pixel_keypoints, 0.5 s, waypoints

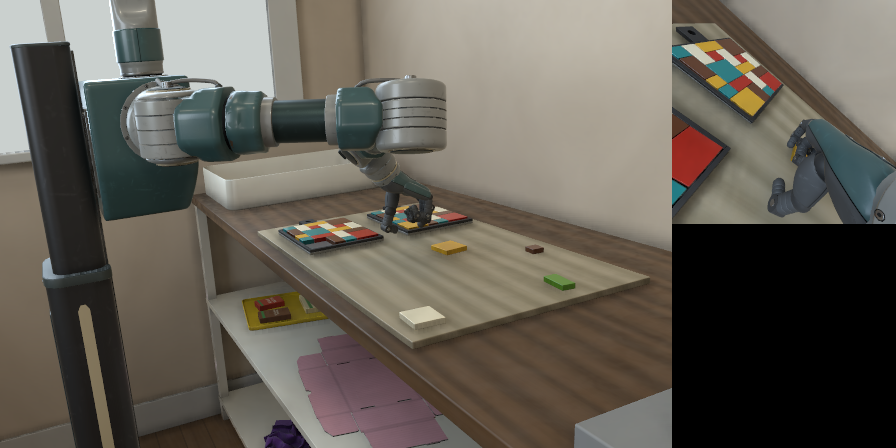R 147 16 1284, 6 96 26, 89 -17 43, 31, tips 16 15 107, 16 78 108, 6 43 74, -10 40 66, -21 39 60. Base. Camera 400, -7 -96 -25

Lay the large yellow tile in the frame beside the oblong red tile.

R608437484600528486618521484t500500500i500499500m500500500r500500500l500500500 B500500500
